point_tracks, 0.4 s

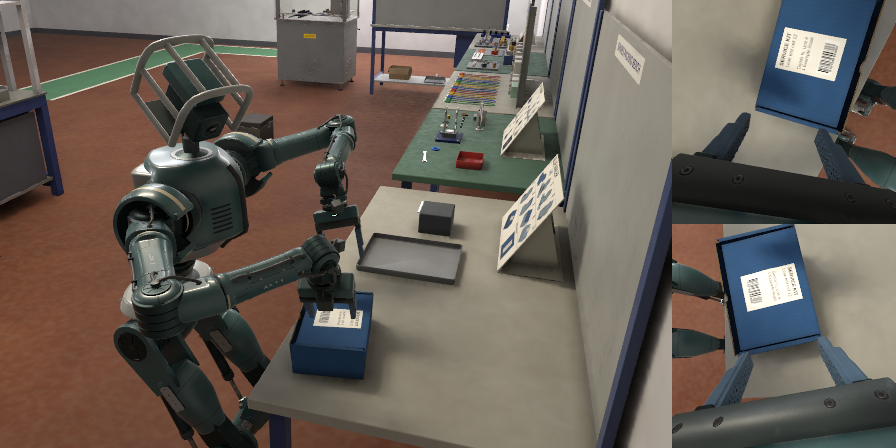R -8 190 1294, 11 63 77, 99 1 -15, 80. L 20 79 1535, 18 98 11, -97 16 16, 80. Base. Camera 903, 1 -91 -42
0: (324.3, 280.2, 1.202)
1: (308.6, 310.3, 1.302)
2: (354.2, 311.6, 1.287)
10: (334.3, 207.9, 1.522)
11: (323.9, 256.9, 1.543)
12: (362.0, 250.8, 1.527)
base: (0.000, 0.000, 0.000)

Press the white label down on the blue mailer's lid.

0: (311.1, 282.8, 1.164)
1: (301.1, 315.0, 1.265)
2: (347.5, 313.4, 1.245)
10: (347.2, 196.0, 1.548)
11: (331.4, 243.2, 1.565)
12: (369.5, 241.1, 1.552)
